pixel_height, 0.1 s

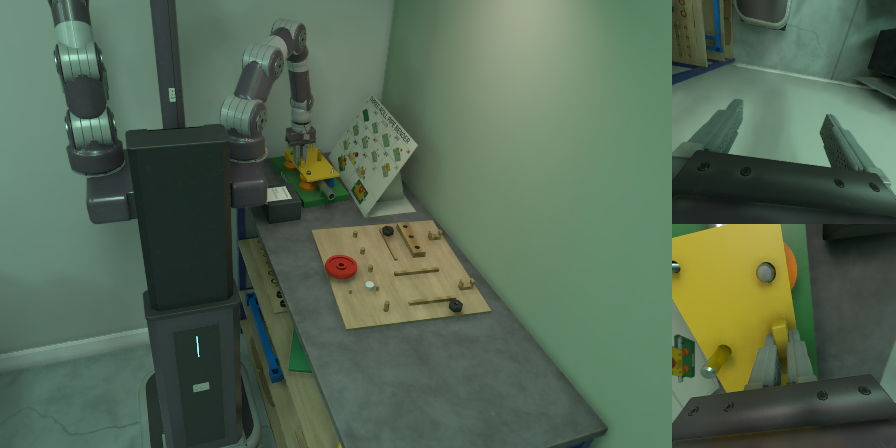R -49 985 1763, 1 100 0, -91 1 -42, 14. L -676 716 1575, 0 100 0, -95 0 -33, 94. Base. Camera 1082, 5 58 81, 100 -8 0

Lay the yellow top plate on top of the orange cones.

R299159098500500500513 L086095366500500500500 B500500500
